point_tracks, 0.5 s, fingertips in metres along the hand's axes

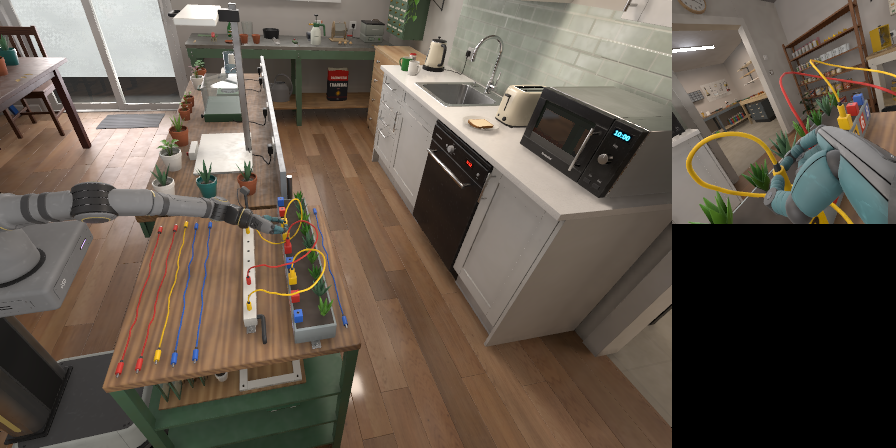R -159 3 1063, 76 1 64, 53 55 -64, 3, tips 15 27 90, 15 48 91, 5 38 53. Base. Camera 1595, 6 -78 -63
0: (251.3, 223.7, 0.986)
1: (284.2, 222.1, 1.071)
2: (287.4, 226.1, 1.056)
3 thumb: (0.015, 0.027, 0.090)
4 index: (0.015, 0.048, 0.091)
5 middle: (0.005, 0.038, 0.053)
base: (0.000, 0.000, 0.000)

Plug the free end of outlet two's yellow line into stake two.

0: (251.7, 226.0, 0.993)
1: (284.6, 224.8, 1.077)
2: (287.3, 228.2, 1.064)
3 thumb: (0.016, 0.042, 0.082)
4 index: (0.018, 0.035, 0.083)
